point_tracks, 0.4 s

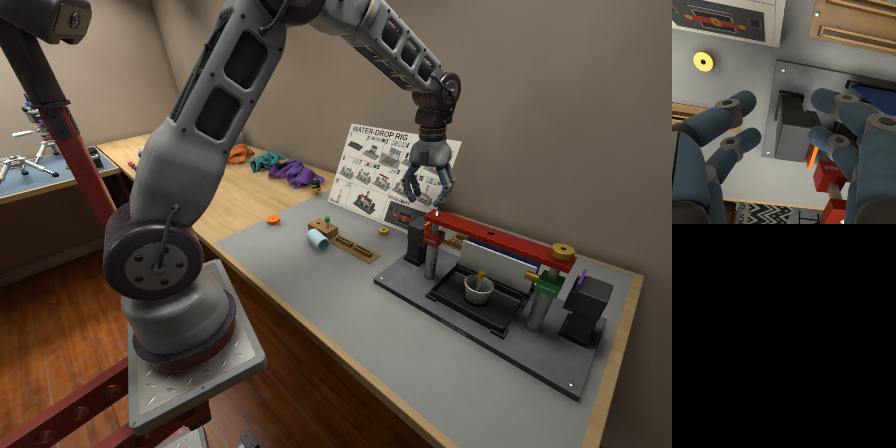R 234 -71 784, 8 85 52, 83 23 -51, 44, tips 18 -30 147, 18 30 147, -18 30 146, -18 -29 146. Base. Camera 1291, -6 -85 -52
0: (429.8, 149.7, 0.722)
1: (413.9, 193.0, 0.800)
2: (438.4, 197.7, 0.768)
3: (0.018, -0.030, 0.147)
4: (0.018, 0.030, 0.147)
5: (-0.018, 0.030, 0.146)
6: (-0.018, -0.029, 0.146)
base: (0.000, 0.000, 0.000)

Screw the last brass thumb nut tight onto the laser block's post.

0: (391.6, 172.0, 0.816)
1: (379.0, 211.0, 0.883)
2: (401.7, 211.0, 0.874)
5: (-0.018, 0.030, 0.147)
6: (-0.018, -0.030, 0.147)
